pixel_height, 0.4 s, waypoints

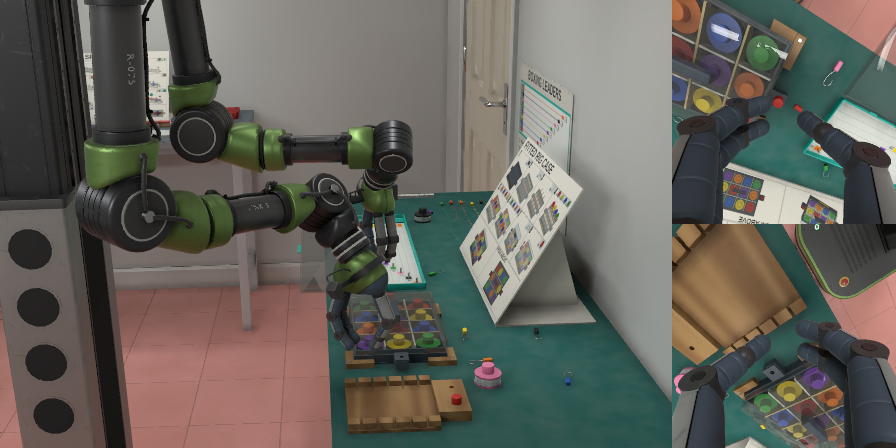R 27 633 1300, 1 100 0, -88 1 48, 23, tips 0 -21 146, 12 19 147, -12 19 146. L 64 598 1611, 0 100 0, -39 0 92, 23, tips 0 21 145, 12 -20 147, -12 -20 146. Base. Camera 721, -1 32 95, 100 3 0

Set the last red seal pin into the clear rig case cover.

R417359074500569501501t500499500i500500500m500500500 L376251122t500499500i500500500m500500500 B500500500
